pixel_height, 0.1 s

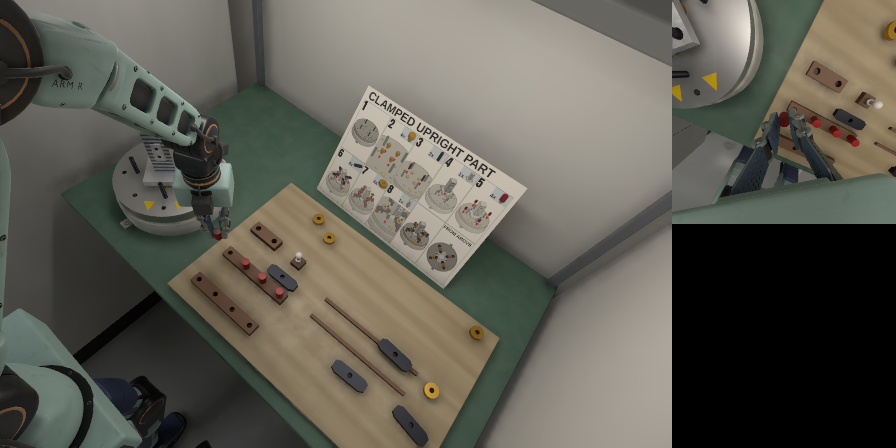R -171 714 436, 0 100 1, 100 0 7, 17. Base. Camera 821, 10 83 55, 99 -12 0

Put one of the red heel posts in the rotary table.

R194212133500499500483
